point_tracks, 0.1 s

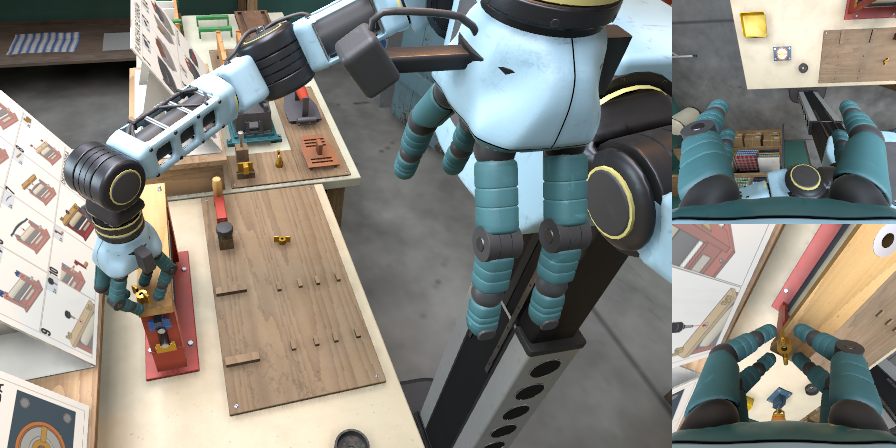R -288 102 765, -8 72 69, 64 -50 58, 17, tips 18 -15 131, 19 18 131, -19 17 131, -19 -17 131. L 82 0 323, -7 72 69, -22 -69 69, 112, tips 19 66 131, 19 -66 131, -19 -66 131, -19 66 131. Base. Camera 1636, 7 -72 -69
0: (122.5, 235.0, 0.682)
1: (128.6, 299.2, 0.755)
2: (150.1, 284.9, 0.776)
3: (0.018, -0.015, 0.131)
4: (0.019, 0.018, 0.131)
5: (-0.019, 0.017, 0.131)
6: (-0.019, -0.017, 0.131)
10: (530.8, 37.2, 0.239)
11: (429.9, 159.4, 0.368)
12: (515.1, 308.8, 0.277)
13: (0.019, 0.066, 0.131)
14: (0.019, -0.066, 0.131)
15: (-0.019, -0.066, 0.131)
16: (-0.019, 0.066, 0.131)
base: (0.000, 0.000, 0.000)

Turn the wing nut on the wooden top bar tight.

0: (122.1, 235.8, 0.682)
1: (130.3, 298.3, 0.757)
2: (148.1, 287.1, 0.773)
3: (0.018, -0.012, 0.131)
4: (0.019, 0.014, 0.131)
5: (-0.019, 0.012, 0.131)
6: (-0.019, -0.013, 0.131)
10: (530.3, 36.9, 0.240)
11: (429.8, 159.5, 0.368)
12: (515.1, 308.6, 0.277)
